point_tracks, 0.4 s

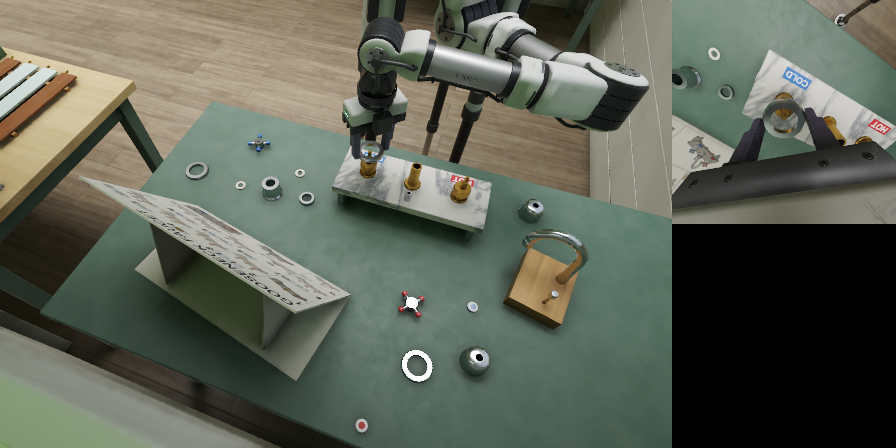R 71 -158 772, 0 54 84, 93 -31 20, 57. Base. Camera 719, 0 -54 -84
0: (374.7, 99.3, 0.671)
1: (352.5, 151.8, 0.765)
2: (386.3, 141.6, 0.780)
base: (0.000, 0.000, 0.000)

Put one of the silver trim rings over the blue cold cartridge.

0: (374.6, 107.9, 0.686)
1: (355.1, 157.7, 0.781)
2: (384.0, 148.9, 0.794)
